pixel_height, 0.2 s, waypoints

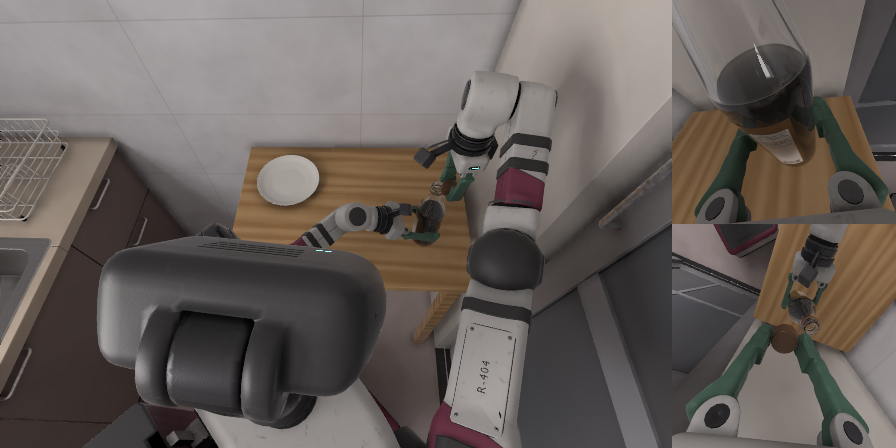R 200 570 418, -1 100 0, -9 0 100, 30. L 199 795 463, 92 37 11, 12 -1 -99, 65. Camera 919, -4 86 51, 100 5 0

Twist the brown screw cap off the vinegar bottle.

R443192313503522506470 L422210113501499500491
